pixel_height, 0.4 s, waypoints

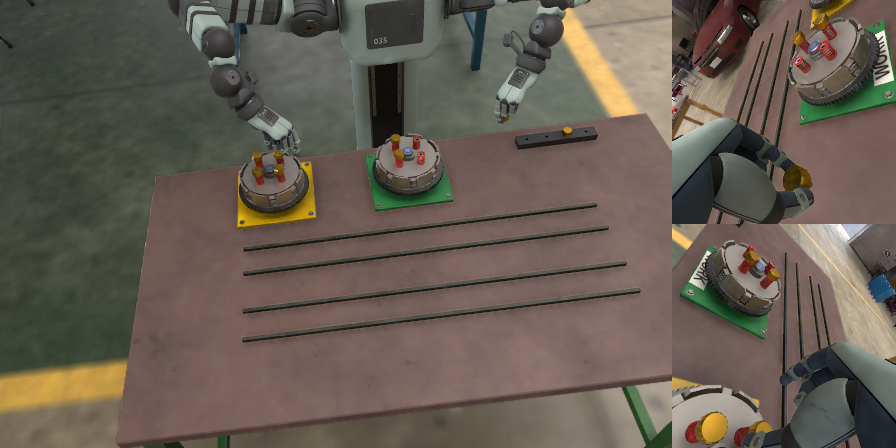R -199 894 949, 0 100 1, 91 0 -41, 35, tips 12 6 105, 12 72 106, 5 36 62, -9 34 55. L 313 911 1032, -1 100 0, 67 0 74, 10, tips 13 -24 104, 13 -54 105, 6 -38 52, -8 -35 47. Base. Camera 1052, -7 78 63, 100 9 0

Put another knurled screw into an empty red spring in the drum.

R282148158500500500501t500500500i500500500m500500499r500500499 L440127164499499501490t502483494i502516494m500500500r500500500 B500500500
